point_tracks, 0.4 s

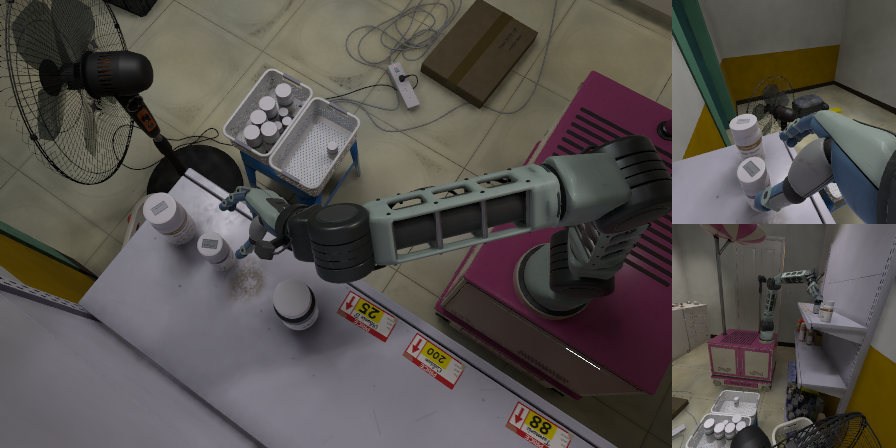R -153 7 832, -64 42 64, -29 -91 31, 65, tips 12 1 105, 20 78 106, 6 78 106, -8 34 54, -18 32 50. Camera 2000, -3 -31 -95
0: (279.9, 191.2, 0.756)
1: (241.3, 253.3, 0.819)
2: (228.0, 202.7, 0.845)
3: (0.012, 0.001, 0.105)
4: (0.020, 0.078, 0.106)
5: (0.006, 0.078, 0.106)
6: (-0.008, 0.034, 0.054)
7: (-0.018, 0.032, 0.050)

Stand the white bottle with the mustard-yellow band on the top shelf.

0: (329.9, 166.8, 0.732)
1: (287.7, 238.0, 0.793)
2: (269.9, 177.3, 0.825)
3: (0.013, -0.010, 0.104)
4: (0.020, 0.089, 0.105)
5: (0.006, 0.090, 0.105)
6: (-0.009, 0.034, 0.056)
